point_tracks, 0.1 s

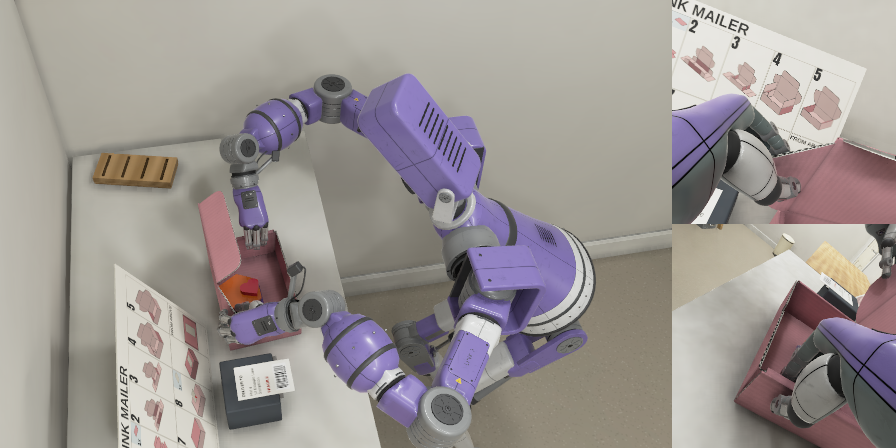R -177 36 1940, 1 70 72, 23 70 -68, 4, tips 14 37 123, 19 55 124, 3 56 125, -12 57 121. L -206 176 1655, -47 -8 88, 80 -47 38, 15, tips 15 -31 125, 21 -60 126, 4 -62 125, -13 -62 121. Base. Camera 1559, 1 -65 -76
0: (255.3, 201.8, 1.854)
1: (258.6, 234.9, 1.948)
2: (260.4, 242.1, 1.932)
3: (0.014, 0.037, 0.123)
4: (0.019, 0.055, 0.124)
5: (0.003, 0.056, 0.125)
6: (-0.012, 0.057, 0.121)
10: (254.7, 322.3, 1.549)
11: (239.0, 306.7, 1.661)
12: (224.4, 315.6, 1.648)
13: (0.015, -0.031, 0.125)
14: (0.021, -0.060, 0.126)
15: (0.004, -0.062, 0.125)
16: (-0.013, -0.062, 0.121)
base: (0.000, 0.000, 0.000)

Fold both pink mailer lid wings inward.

0: (255.2, 201.7, 1.854)
1: (258.7, 235.3, 1.947)
2: (260.1, 241.4, 1.933)
3: (0.019, 0.067, 0.108)
4: (0.020, 0.038, 0.116)
5: (0.005, 0.046, 0.120)
6: (-0.012, 0.053, 0.120)
10: (254.7, 322.3, 1.549)
11: (237.2, 307.9, 1.660)
12: (226.1, 314.5, 1.650)
13: (0.015, -0.036, 0.125)
14: (0.021, -0.054, 0.126)
15: (0.004, -0.057, 0.125)
16: (-0.013, -0.057, 0.121)
